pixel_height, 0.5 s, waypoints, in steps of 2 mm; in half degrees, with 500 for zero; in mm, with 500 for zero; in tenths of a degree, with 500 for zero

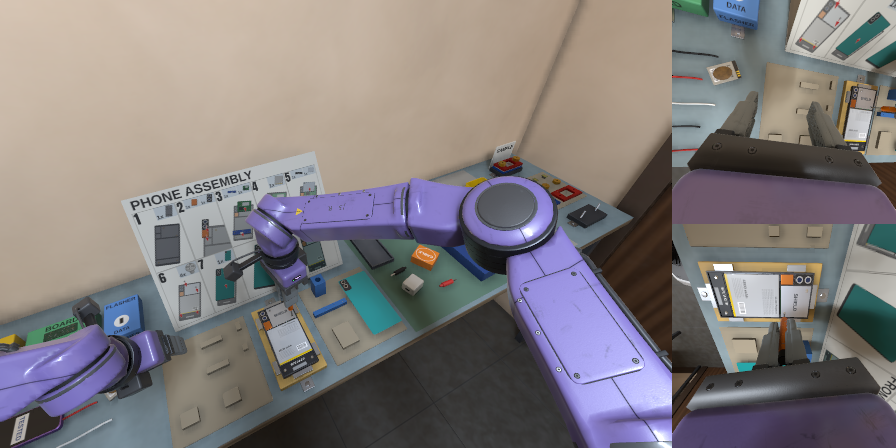R -100 556 398, 0 100 0, -63 0 77, 11. L -309 540 261, -8 87 48, 89 -15 43, 70. Base. Camera 1449, 0 66 75, 100 0 0

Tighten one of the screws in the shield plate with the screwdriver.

R287295446500643500489 L156356455500500500500 B500500500
